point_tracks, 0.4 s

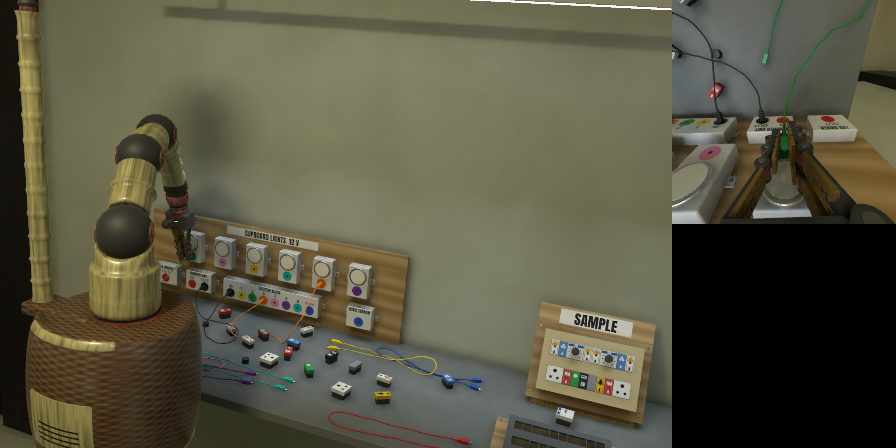R -547 111 2297, 1 88 48, -94 -16 31, 11. Base. Camera 968, 8 -96 -27
0: (180.5, 224.6, 2.240)
1: (188.4, 254.2, 2.293)
2: (181.2, 252.7, 2.302)
base: (0.000, 0.000, 0.000)

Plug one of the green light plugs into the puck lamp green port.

0: (182.5, 223.1, 2.250)
1: (189.1, 252.3, 2.305)
2: (184.4, 251.3, 2.312)
